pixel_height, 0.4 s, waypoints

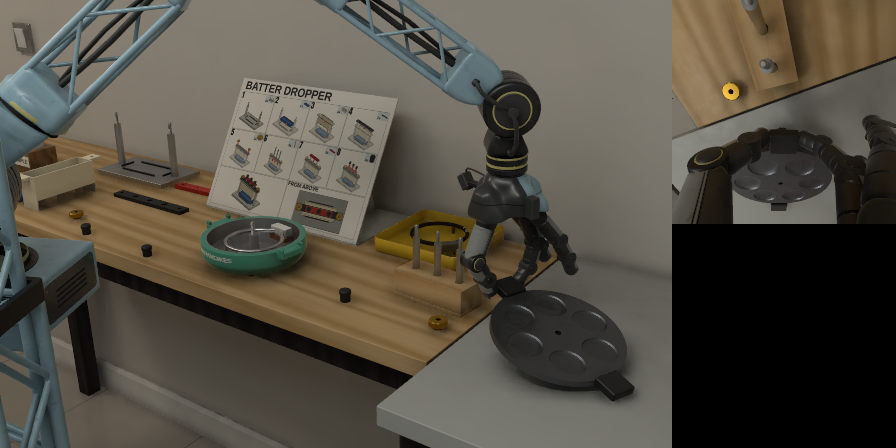R 244 554 1170, 3 100 2, 87 -4 49, 33, tips 0 -29 175, 30 107 170, 0 27 178, -30 107 170. Camera 636, -1 36 93, 100 3 0

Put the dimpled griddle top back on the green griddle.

R526237166500500500485t500528489i500490505m500460481r500490505
